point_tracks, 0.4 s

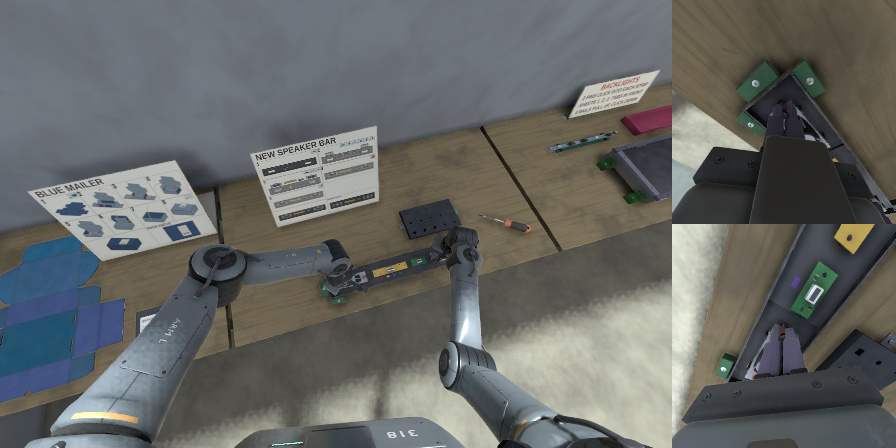R 385 123 930, 0 38 93, -83 -52 21, 7. L 6 218 892, 0 37 93, 57 -76 31, 8. Base. Head -4 68. Camera 945, 0 -38 -93
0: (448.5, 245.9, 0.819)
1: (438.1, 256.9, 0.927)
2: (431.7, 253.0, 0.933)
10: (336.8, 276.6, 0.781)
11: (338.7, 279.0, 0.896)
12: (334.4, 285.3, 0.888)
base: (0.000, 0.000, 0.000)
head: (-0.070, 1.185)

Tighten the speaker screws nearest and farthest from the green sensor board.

0: (448.4, 246.1, 0.819)
1: (439.8, 258.1, 0.926)
2: (429.8, 252.0, 0.935)
10: (337.1, 276.5, 0.781)
11: (340.0, 277.3, 0.899)
12: (333.5, 287.0, 0.885)
